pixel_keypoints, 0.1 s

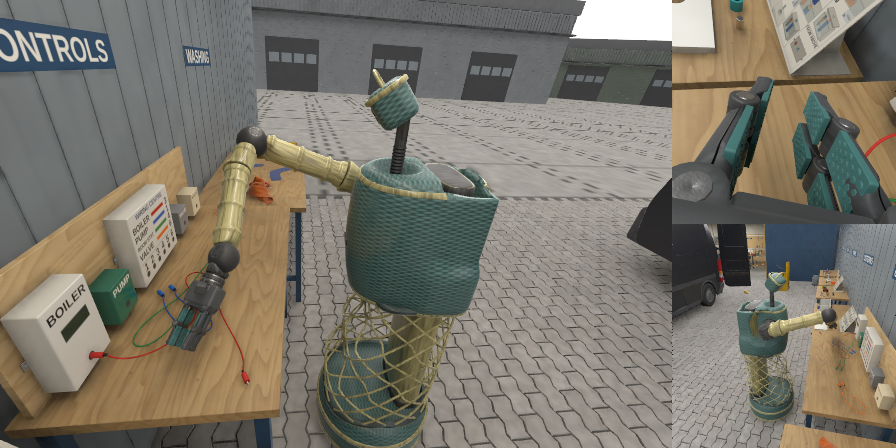R -384 294 757, -28 85 -44, -95 -20 23, 30. Base. Camera 753, 6 -88 -47

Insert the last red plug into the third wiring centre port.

R374605509367676508349672498 B500500500
